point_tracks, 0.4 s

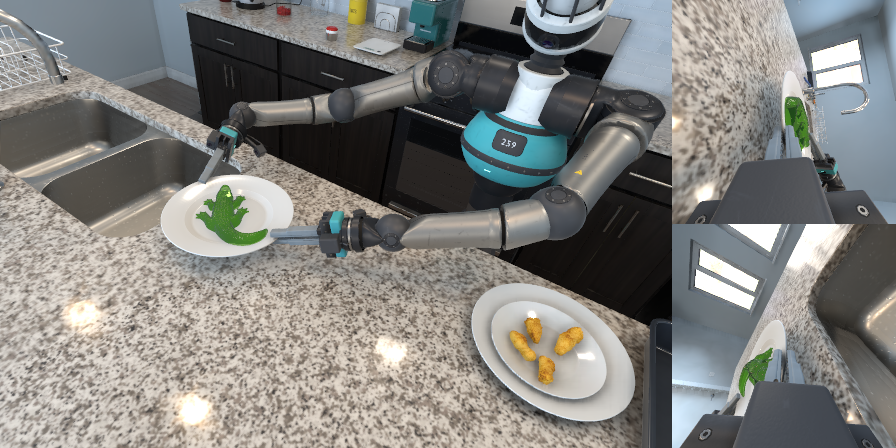R -303 -101 897, -26 80 -54, -34 44 83, 6. L -115 24 773, -96 4 27, -17 -85 -49, 4. Camera 597, 8 -76 -65
0: (224.8, 143.2, 0.962)
1: (203.4, 176.1, 0.886)
2: (202.7, 182.3, 0.908)
10: (335.2, 233.5, 0.740)
11: (275.4, 230.2, 0.767)
12: (278.3, 240.4, 0.779)

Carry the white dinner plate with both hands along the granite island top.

0: (231.9, 151.5, 0.914)
1: (210.6, 187.8, 0.841)
2: (209.7, 192.5, 0.857)
10: (352.5, 247.8, 0.697)
11: (288.8, 244.8, 0.725)
12: (291.2, 253.7, 0.734)
